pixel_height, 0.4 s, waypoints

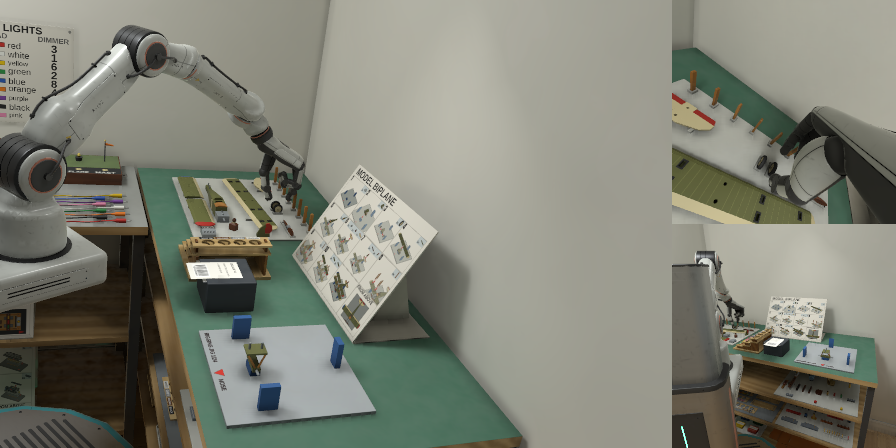R -57 726 1938, 0 100 0, 94 0 34, 23, tips 21 36 176, 22 98 178, 9 62 105, -14 57 94, -30 55 85. Base. Camera 793, 6 38 92, 99 -16 0

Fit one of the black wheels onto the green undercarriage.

R277206030500500499499t500500500i500499500m500500500r500500500l501500500 B500500500
